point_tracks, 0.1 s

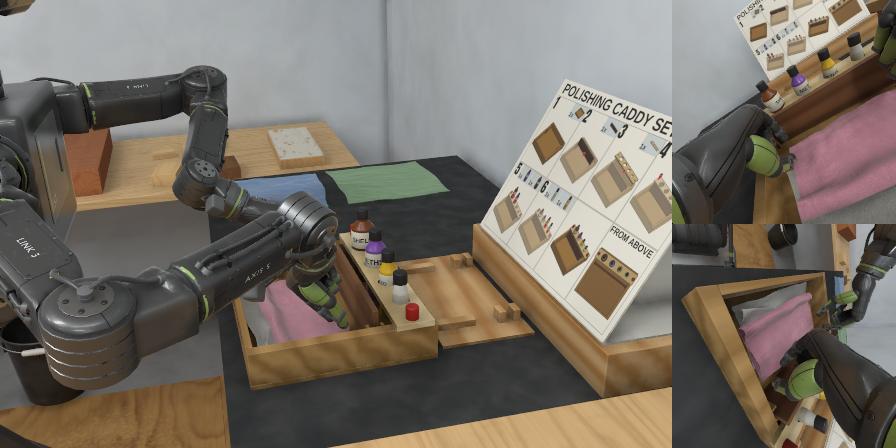R -3 140 1042, 52 74 43, -53 -12 84, 10, tips 15 29 124, 15 65 125, 7 43 74, -10 40 66, -21 39 59. L -66 63 1232, 37 88 30, -91 41 -7, 11, tips 15 -28 124, 15 -66 125, 7 -43 74, -10 -40 66, -21 -39 59. Base. Camera 591, -5 -92 -39
0: (289.2, 259.4, 0.990)
1: (338.4, 319.0, 1.030)
2: (327.9, 314.3, 1.055)
3: (0.015, 0.029, 0.124)
4: (0.015, 0.065, 0.125)
5: (0.007, 0.043, 0.074)
6: (-0.010, 0.040, 0.066)
7: (-0.021, 0.039, 0.059)
10: (270.4, 198.1, 1.195)
11: (289.4, 262.1, 1.230)
12: (305.6, 254.7, 1.233)
13: (0.015, -0.028, 0.124)
14: (0.015, -0.066, 0.125)
15: (0.007, -0.043, 0.074)
16: (-0.010, -0.040, 0.066)
17: (-0.021, -0.039, 0.059)
base: (0.000, 0.000, 0.000)

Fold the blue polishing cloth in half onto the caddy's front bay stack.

0: (287.5, 249.0, 0.984)
1: (337.0, 309.4, 1.023)
2: (326.4, 304.9, 1.048)
5: (0.006, 0.043, 0.074)
10: (268.3, 188.6, 1.189)
11: (287.4, 253.1, 1.224)
12: (303.7, 245.8, 1.227)
13: (0.015, -0.027, 0.124)
14: (0.015, -0.066, 0.126)
15: (0.006, -0.043, 0.074)
17: (-0.022, -0.039, 0.059)
